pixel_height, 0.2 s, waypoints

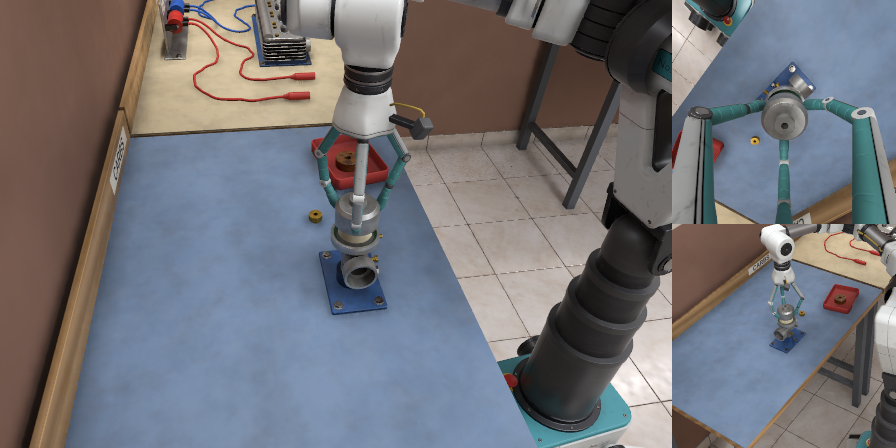R 51 496 603, 0 100 0, -90 0 -43, 61, tips 0 -36 199, 33 19 199, -32 18 199. Camera 647, 3 66 75, 100 -4 0

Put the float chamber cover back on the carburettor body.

R356213144500500500486t500510498i486491497m514492497
